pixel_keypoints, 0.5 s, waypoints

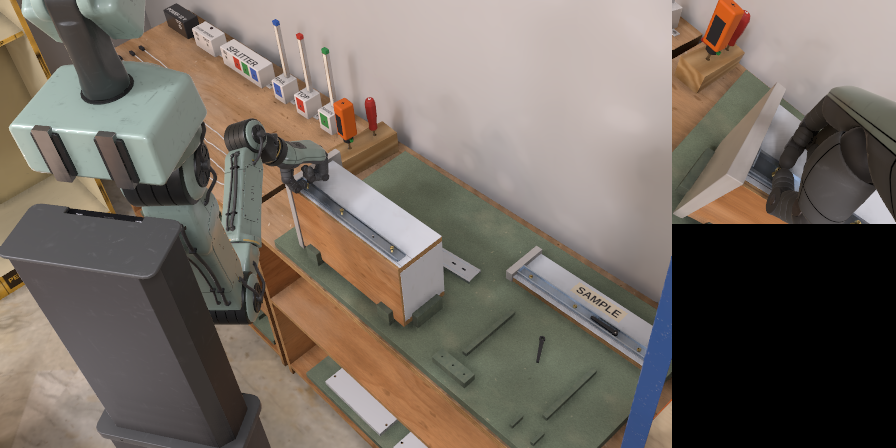R -62 -89 1840, 18 71 68, 78 -53 34, 0, tips 23 44 129, 25 65 130, 8 53 79, -13 51 70. Base. Camera 2252, -13 -69 -71

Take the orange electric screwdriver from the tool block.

R462383500468446499477438501t500494500i499508500m500500503r500499506
